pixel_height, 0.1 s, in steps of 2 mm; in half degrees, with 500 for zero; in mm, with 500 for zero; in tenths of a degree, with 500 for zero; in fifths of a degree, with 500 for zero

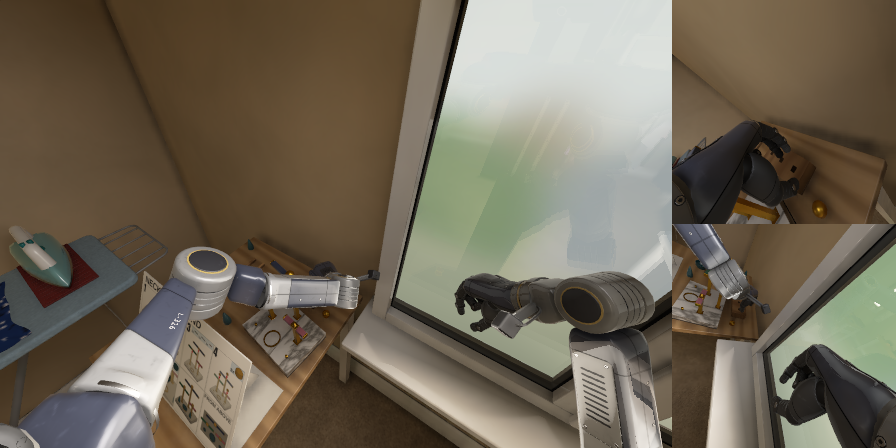R 269 480 284, 0 100 0, -35 0 94, 11, tips 15 29 124, 15 65 125, 6 43 74, -10 40 66, -22 39 60. L -28 671 512, -9 97 21, 37 23 -90, 38, tips 15 -20 124, 24 -73 125, 6 -73 125, -10 -40 66, -22 -39 59. Base. Head 4 39. Camera 1543, 0 64 77, 100 0 0

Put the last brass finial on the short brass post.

R468316532t500500500i500499500m500500499l501500499 L328297413495505501501t500500500i500500500m500500499r500500499l501500500
